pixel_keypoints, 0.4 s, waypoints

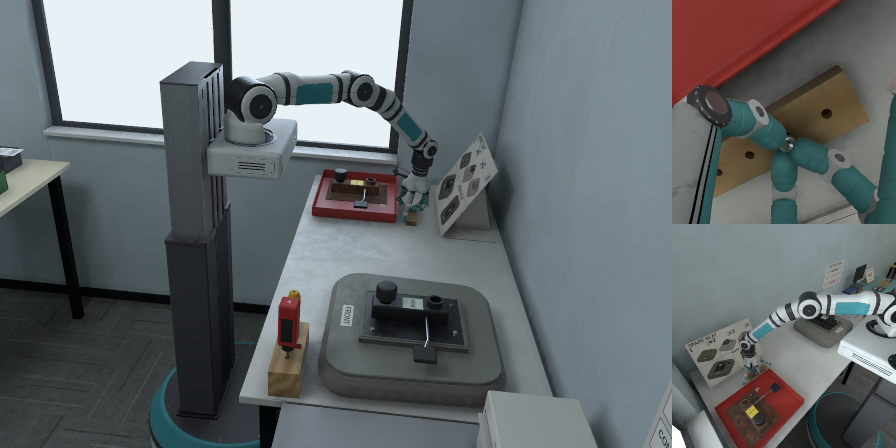R 280 -52 2175, -14 87 47, 99 15 1, 8, tips 0 -12 132, 106 -34 136, 8 10 133, -7 10 132, -108 -35 134. Base. Camera 948, 5 -89 -45

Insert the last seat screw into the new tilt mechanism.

R580436500572479500576480500t500501500i503499497m499499500r501499500l500500500 B500500500
